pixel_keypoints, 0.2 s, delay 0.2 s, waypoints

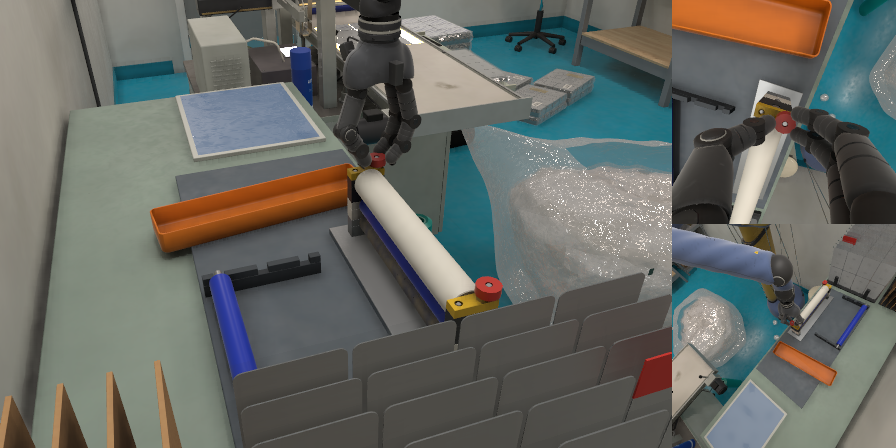R 63 -113 933, 1 84 54, 84 -30 45, 19, tips 0 -22 176, 15 18 177, -15 19 178. Base. Camera 1442, -2 -84 -54

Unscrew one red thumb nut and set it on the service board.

R542279499539395498541385500t500511496i500494498m500492497 B500500500
